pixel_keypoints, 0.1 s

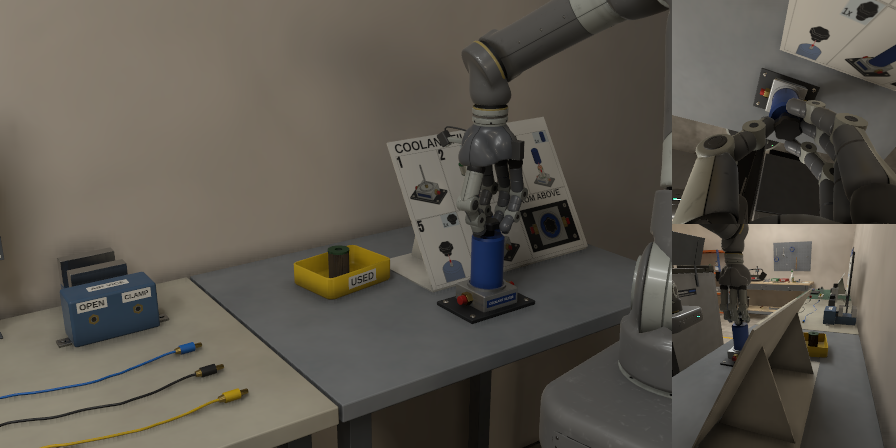R 266 -5 1404, 3 95 32, 70 -25 67, 33, tips 0 -24 175, 30 11 175, 0 32 178, -30 12 175. Camera 607, -3 -95 -31

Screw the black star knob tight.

R653394501641496509660490492t500518493i500501500m500481495r500501500
